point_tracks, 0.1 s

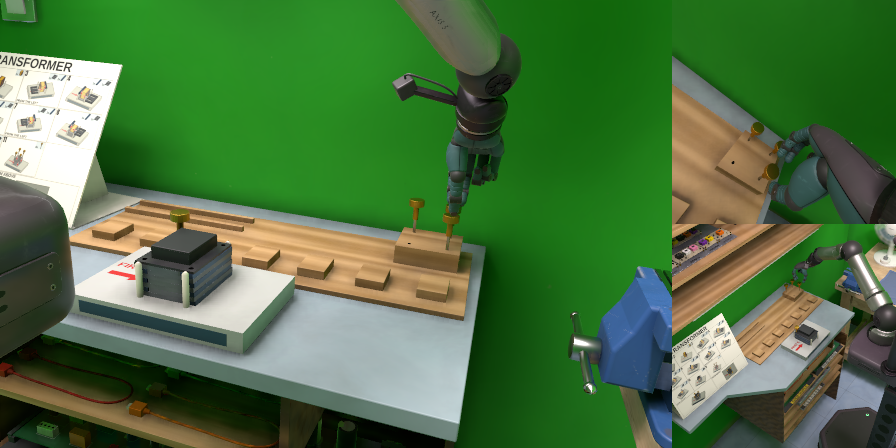R 182 -36 835, -7 93 35, 27 -32 91, 36, tips 15 21 125, 23 72 125, 6 72 125, -10 40 66, -21 39 60. Base. Camera 361, 6 -94 -34
0: (467.2, 120.6, 0.792)
1: (453.2, 204.8, 0.809)
2: (455.9, 194.3, 0.860)
3: (0.015, 0.021, 0.125)
4: (0.023, 0.072, 0.125)
5: (0.006, 0.072, 0.125)
6: (-0.010, 0.040, 0.066)
7: (-0.021, 0.039, 0.060)
base: (0.000, 0.000, 0.000)

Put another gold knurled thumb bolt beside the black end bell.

0: (465.1, 125.0, 0.797)
1: (452.0, 208.8, 0.813)
2: (455.0, 198.3, 0.864)
5: (0.007, 0.072, 0.125)
6: (-0.010, 0.041, 0.066)
